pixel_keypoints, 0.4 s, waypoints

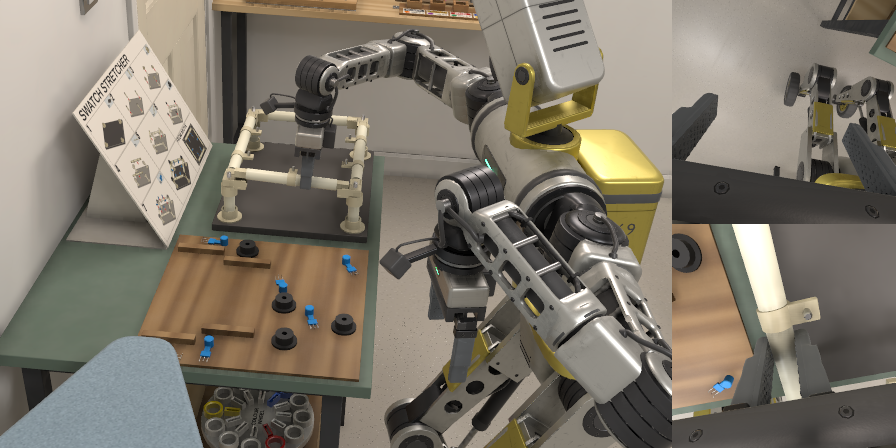R -56 -85 1647, -10 84 54, 7 -53 84, 20. L 139 145 1095, -5 85 53, -11 -53 84, 110. Base. Camera 920, 5 -85 -53

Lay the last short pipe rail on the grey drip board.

R474350502470439507471432497 L621554500
